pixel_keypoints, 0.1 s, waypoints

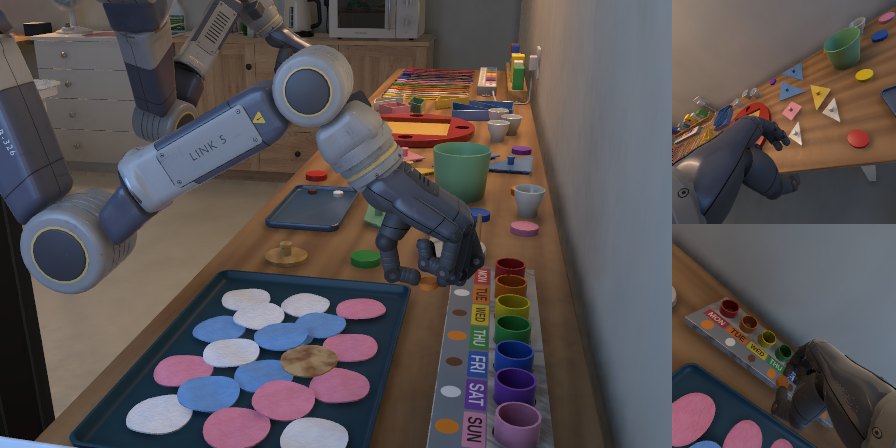R 95 67 710, 0 94 35, 99 5 -13, 7, tips 17 30 106, 18 61 107, 7 43 69, -10 41 61, -21 40 55. L -70 -261 1408, 1 94 35, -99 6 -13, 45, tips 16 -17 124, 24 -77 126, 6 -77 125, -10 -41 66, -21 -39 59. Base. Camera 384, -1 -94 -35

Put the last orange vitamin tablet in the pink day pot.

R632467399613647407636654401t500501500i500498499m500500501r500499501l500500500 L463214500449306500478305500t500500500r500500499l500500499 B500499500
